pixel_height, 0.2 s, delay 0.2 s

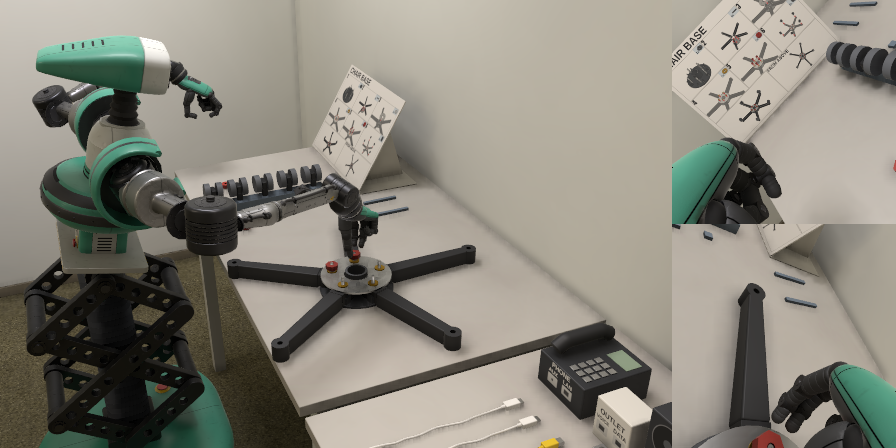R 17 875 1560, 1 100 -1, 38 0 93, 35, tips 15 22 124, 23 72 125, 6 72 125, -10 40 66, -21 39 60. L -425 771 2196, 1 100 1, -99 1 -12, 21, tips 17 -22 107, 17 -72 108, 7 -44 75, -9 -40 66, -22 -39 60. Base. Camera 954, -1 46 89, 100 3 0

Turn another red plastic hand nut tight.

R353247076499403502500t500499500i500501500m500500500r500500499l500500500 L203118182t499499500i500501500m499500500r500501500l500500499 B500500500
